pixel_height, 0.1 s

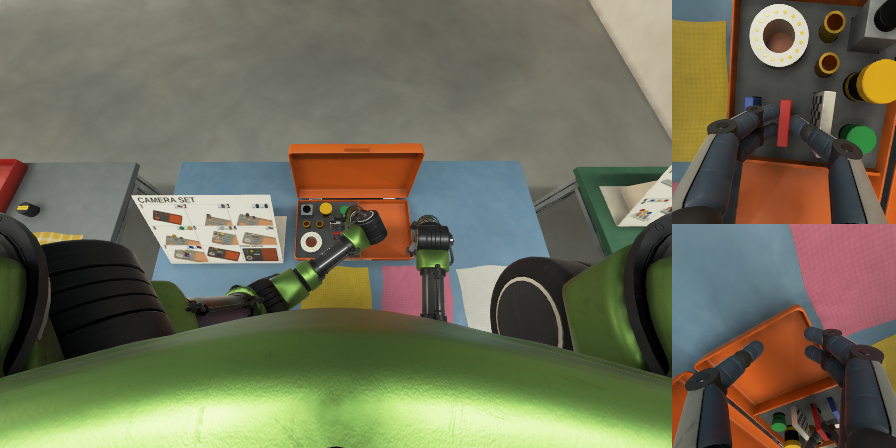R 271 840 261, 0 100 0, -40 0 -92, 45, tips 0 -32 145, 12 30 147, -12 30 147. L 18 871 304, -34 94 -6, -1 6 100, 7, tips 0 12 145, 12 -12 146, -12 -11 147. Base. Head 0 69. Camera 953, 0 93 36, 100 0 0

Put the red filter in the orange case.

R414241113500500500501t500500500i500501500m500501500 L340232079500500500493t500486494i500512495m500513495 B500500500 E500499
